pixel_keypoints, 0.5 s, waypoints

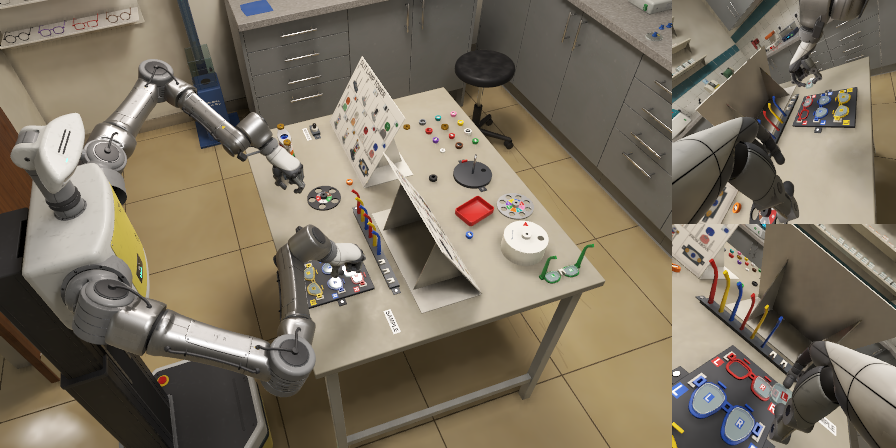R 35 139 1509, 6 67 74, 92 -33 22, 13, tips 16 31 122, 18 72 123, 7 48 69, -11 46 61. L -146 -108 1657, 7 67 74, -89 -29 34, 15, tips 16 -29 122, 18 -72 123, 7 -47 80, -11 -44 71. Base. Camera 1298, -7 -67 -74

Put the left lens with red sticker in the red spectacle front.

R510509564509549562515546559t500503499i501496499m500500500r500500500 L449406500448445501459450499t500500500i500501500m500500500r500500500 B500500500
